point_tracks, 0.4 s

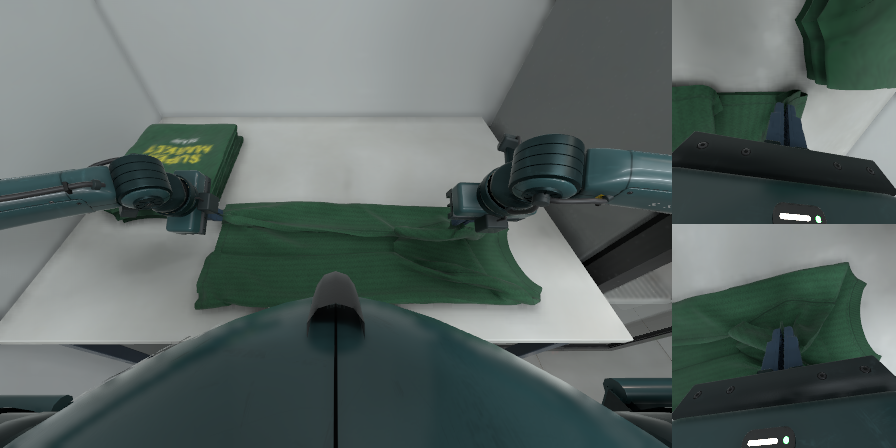R 240 -9 485, 2 25 97, 100 4 -3, 4. L -266 -21 556, 3 18 98, 1 -98 18, 3. Base. Head 0 52. Camera 1279, 0 -61 -79
0: (496.7, 196.2, 0.368)
1: (453.2, 218.0, 0.485)
2: (465.6, 218.4, 0.484)
10: (180.8, 198.7, 0.438)
11: (215.5, 208.6, 0.558)
12: (214.5, 218.9, 0.554)
base: (0.000, 0.000, 0.000)
head: (-0.001, 0.908)

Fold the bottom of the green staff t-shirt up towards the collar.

0: (491.5, 213.2, 0.381)
1: (451.3, 231.9, 0.496)
2: (461.6, 232.3, 0.496)
10: (181.3, 209.7, 0.440)
11: (215.8, 214.9, 0.560)
12: (215.1, 224.9, 0.557)
head: (-0.001, 0.907)
